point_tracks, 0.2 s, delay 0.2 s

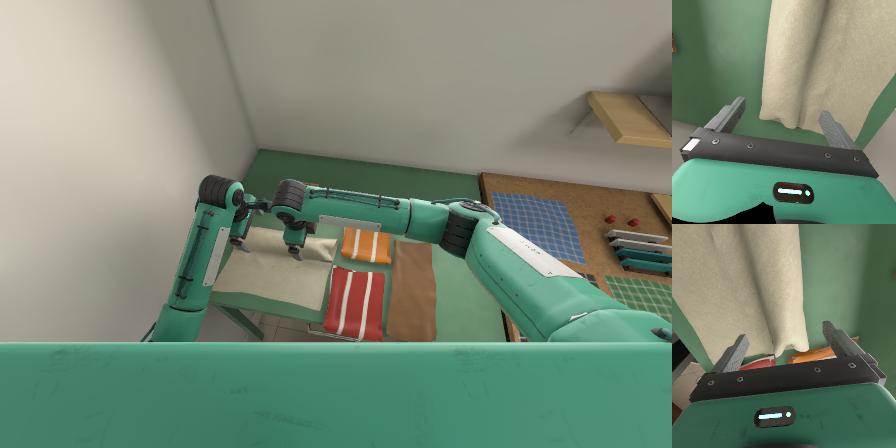R -93 41 744, 3 44 90, 18 -89 42, 110. L -245 19 759, 4 42 91, -18 90 -40, 110. Base. Head 0 55. Camera 1505, 0 -57 -82
0: (296.0, 218.4, 0.636)
1: (297.5, 258.4, 0.717)
2: (308.0, 217.5, 0.772)
10: (236.2, 210.7, 0.650)
11: (244.8, 250.1, 0.732)
12: (258.5, 210.1, 0.785)
base: (0.000, 0.000, 0.000)
head: (0.000, 0.961)

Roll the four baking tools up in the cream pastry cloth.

0: (296.4, 217.0, 0.639)
1: (297.5, 257.5, 0.718)
2: (308.1, 216.9, 0.775)
10: (237.7, 209.3, 0.653)
11: (245.8, 249.4, 0.733)
12: (259.7, 209.7, 0.788)
